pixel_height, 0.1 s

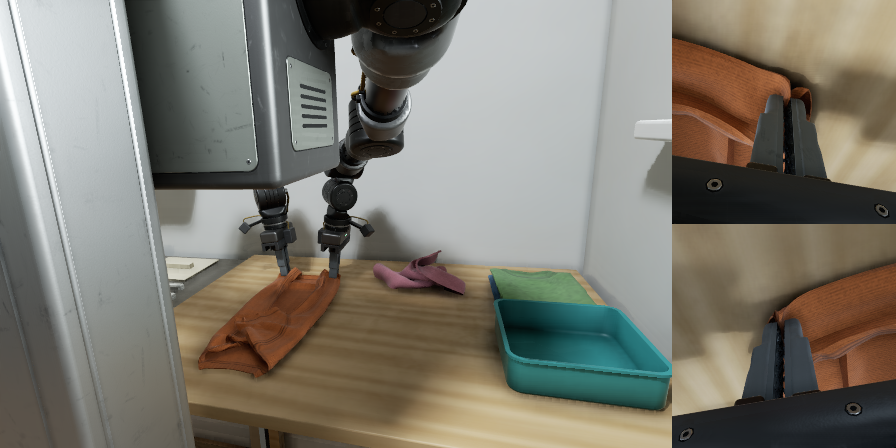R -23 358 945, -11 99 4, -28 1 -96, 4. L -153 358 976, 12 99 -3, 28 -1 96, 4. Base. Camera 388, -1 24 97, 100 5 0

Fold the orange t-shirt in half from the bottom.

R332266046500500501501 L283265045501500499503 B500500500
